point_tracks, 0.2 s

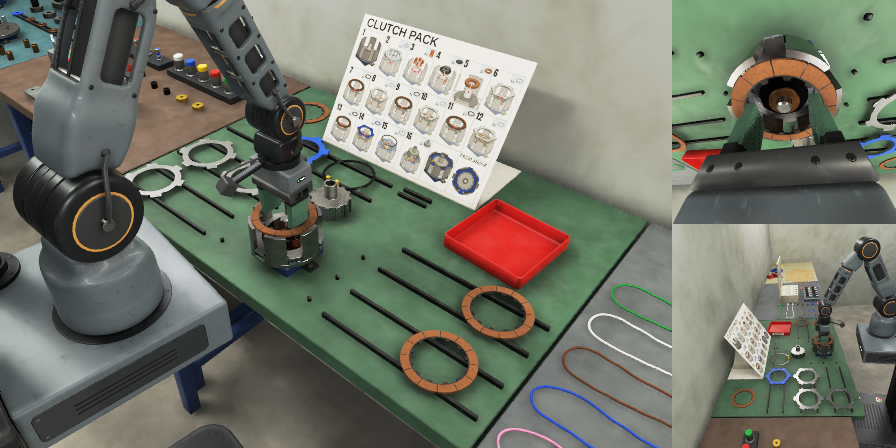R -90 -24 1006, 1 78 62, -74 -41 53, 56. Base. Camera 703, -1 -78 -62
0: (278.0, 150.1, 0.932)
1: (298.7, 218.4, 0.986)
2: (268.4, 201.0, 1.027)
base: (0.000, 0.000, 0.000)

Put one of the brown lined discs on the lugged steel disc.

0: (278.4, 153.3, 0.936)
1: (300.3, 221.8, 0.988)
2: (267.7, 203.0, 1.032)
